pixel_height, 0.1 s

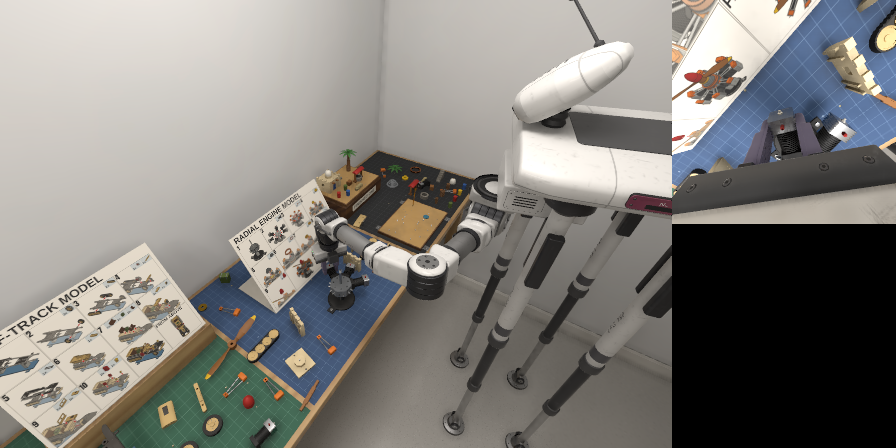R -51 886 794, -1 100 2, 93 0 37, 31. Base. Camera 965, -2 65 76, 100 3 0

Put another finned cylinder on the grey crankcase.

R331271079497500499495 B500500500
